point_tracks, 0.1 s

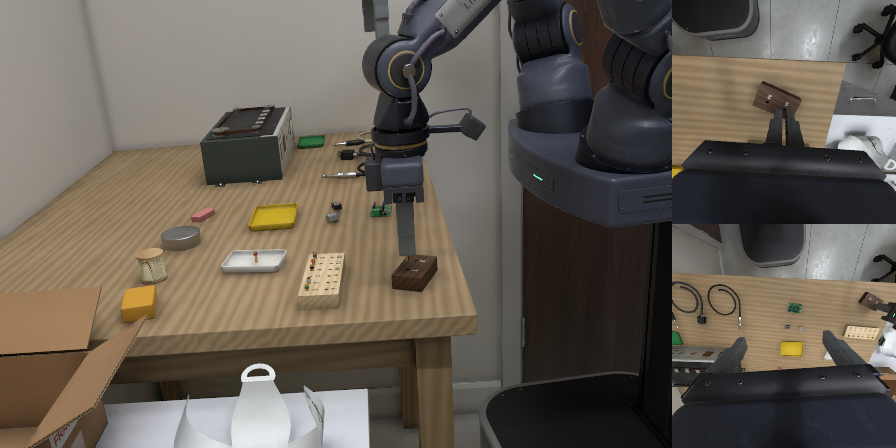R 63 -312 1117, 9 93 35, 10 34 -94, 110. L 90 25 896, 9 93 35, -7 35 -93, 5. Camera 397, -9 -93 -35
0: (369.4, -55.1, 1.075)
1: (368.9, 23.0, 1.178)
2: (381.6, 29.4, 1.056)
10: (400.4, 151.4, 0.855)
11: (406.0, 246.6, 0.885)
12: (405.6, 239.3, 0.908)

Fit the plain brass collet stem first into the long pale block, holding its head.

0: (369.7, -55.2, 1.075)
1: (369.1, 23.0, 1.178)
2: (381.9, 29.2, 1.056)
10: (396.9, 148.4, 0.854)
11: (402.5, 243.1, 0.886)
12: (402.3, 237.2, 0.905)
